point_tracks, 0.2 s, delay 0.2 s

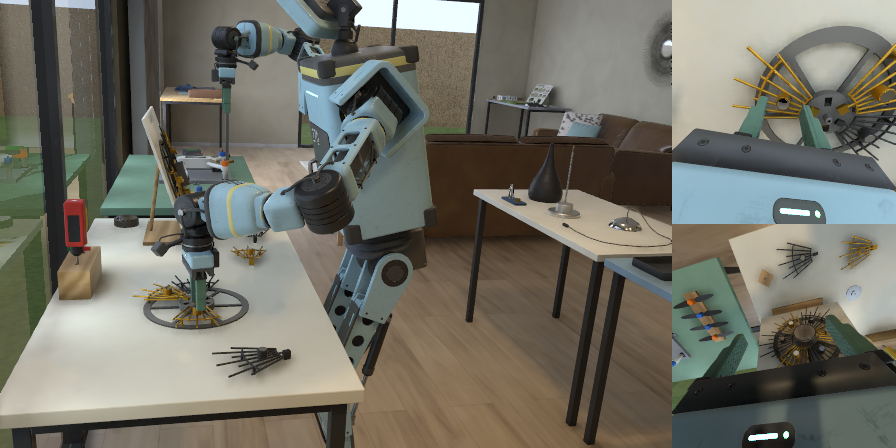R -345 -368 1978, -5 96 26, 21 27 -94, 110. L -303 168 1384, -4 96 27, -40 -26 88, 45. Base. Camera 598, 5 -96 -27
0: (225.4, 66.8, 1.947)
1: (224.2, 104.1, 2.039)
2: (226.1, 108.0, 1.917)
10: (196.2, 247.4, 1.352)
11: (194.2, 294.1, 1.413)
12: (200.5, 305.0, 1.356)
base: (0.000, 0.000, 0.000)

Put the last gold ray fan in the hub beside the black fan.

0: (225.6, 66.7, 1.947)
1: (224.3, 104.1, 2.040)
2: (226.2, 107.9, 1.917)
10: (209.0, 221.2, 1.423)
11: (205.2, 266.8, 1.483)
12: (214.1, 275.8, 1.428)
